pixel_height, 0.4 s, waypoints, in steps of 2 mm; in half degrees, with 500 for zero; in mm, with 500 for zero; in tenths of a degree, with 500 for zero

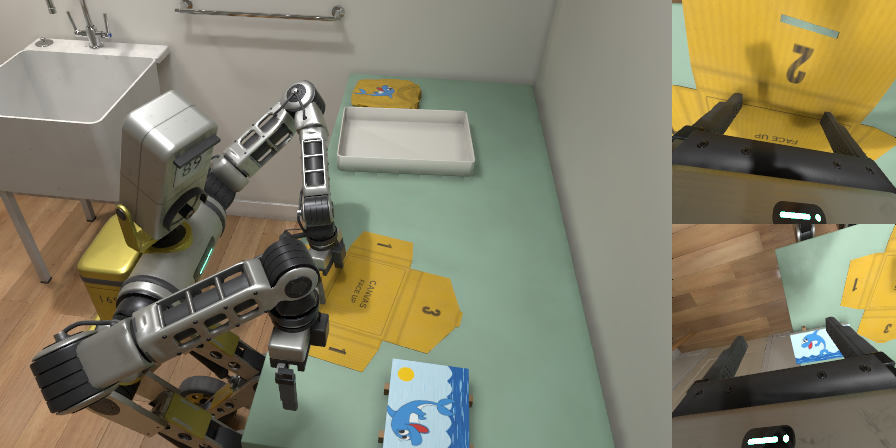R -61 707 480, 0 100 0, 16 0 99, 110. L -21 962 890, 11 99 -4, 35 0 94, 110. Base. Camera 1777, -1 66 75, 100 1 0

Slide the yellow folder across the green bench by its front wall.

R297367536505508497500 L328281404501500501501 B500500500
